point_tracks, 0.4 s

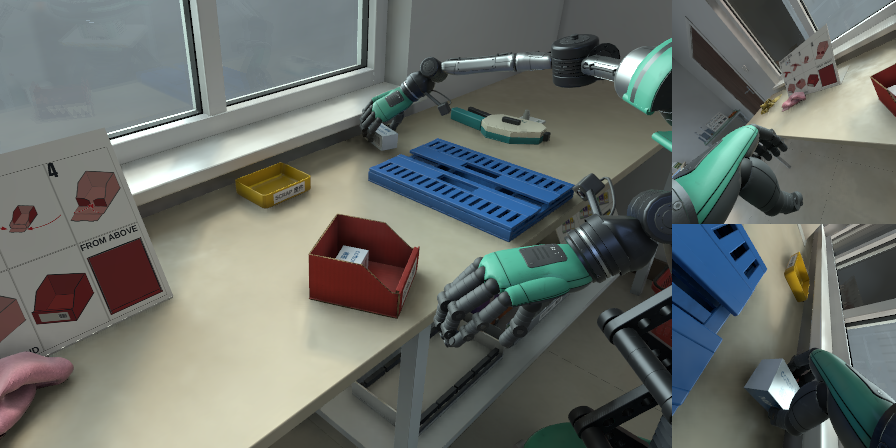R 114 -237 1520, -21 52 83, -88 27 -39, 38, tips 16 20 124, 21 73 125, 4 74 125, -13 71 122, -27 71 109. L 161 119 649, -31 82 48, 95 24 19, 61, tips 15 -9 125, 21 -85 125, 4 -85 125, -13 -85 122, -28 -88 110. Base. Camera 1410, 0 -86 -51
0: (391.3, 102.3, 1.420)
1: (387.5, 131.3, 1.531)
2: (368.7, 135.8, 1.509)
3: (0.016, 0.020, 0.124)
4: (0.021, 0.073, 0.125)
5: (0.004, 0.074, 0.125)
6: (-0.013, 0.071, 0.122)
7: (-0.027, 0.071, 0.109)
10: (526.0, 242.6, 0.592)
11: (508.8, 335.7, 0.657)
12: (443.9, 320.7, 0.642)
13: (0.015, -0.009, 0.125)
14: (0.021, -0.085, 0.125)
15: (0.004, -0.085, 0.125)
16: (-0.013, -0.085, 0.122)
17: (-0.028, -0.088, 0.110)
base: (0.000, 0.000, 0.000)

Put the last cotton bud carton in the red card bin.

0: (397.0, 87.3, 1.382)
1: (390.1, 118.7, 1.490)
2: (376.0, 121.9, 1.474)
3: (0.015, 0.025, 0.124)
4: (0.021, 0.070, 0.125)
5: (0.004, 0.073, 0.125)
6: (-0.013, 0.069, 0.121)
10: (526.9, 242.7, 0.592)
11: (509.6, 335.8, 0.657)
12: (444.5, 320.7, 0.641)
13: (0.015, -0.008, 0.125)
14: (0.021, -0.084, 0.125)
15: (0.004, -0.084, 0.125)
